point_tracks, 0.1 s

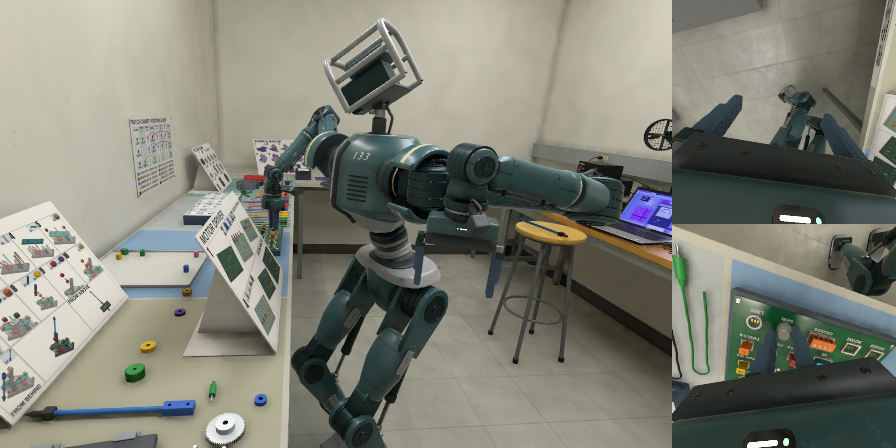R -250 8 1470, -4 95 29, 59 26 -76, 23. L 205 104 641, -5 95 30, -95 -14 29, 110. Base. Camera 500, 5 -96 -29
0: (272.5, 195.7, 1.434)
1: (270.3, 223.5, 1.486)
2: (275.2, 226.3, 1.453)
10: (462.3, 216.4, 0.606)
11: (414.3, 275.5, 0.660)
12: (491.5, 289.2, 0.622)
base: (0.000, 0.000, 0.000)

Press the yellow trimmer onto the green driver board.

0: (270.4, 192.8, 1.427)
1: (268.3, 221.0, 1.477)
2: (273.4, 223.6, 1.446)
